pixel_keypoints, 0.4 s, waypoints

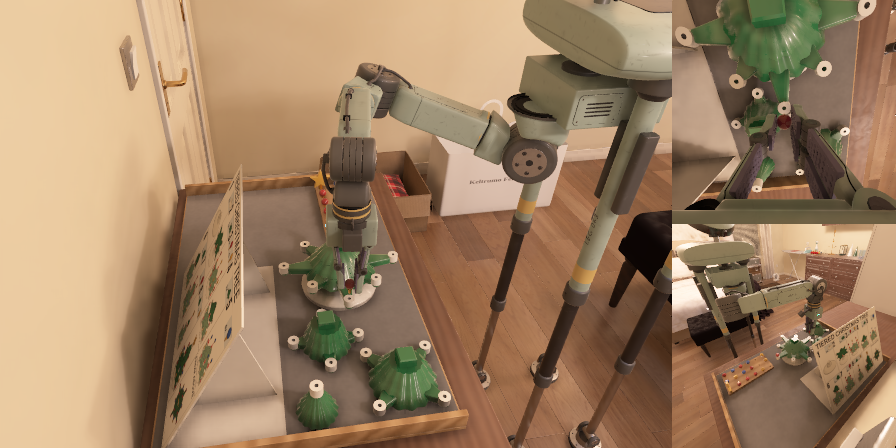R 25 99 923, 0 81 59, 100 -1 2, 17. Base. Camera 756, 0 -81 -59

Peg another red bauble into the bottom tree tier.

R514508512503587511521586511 B500500500
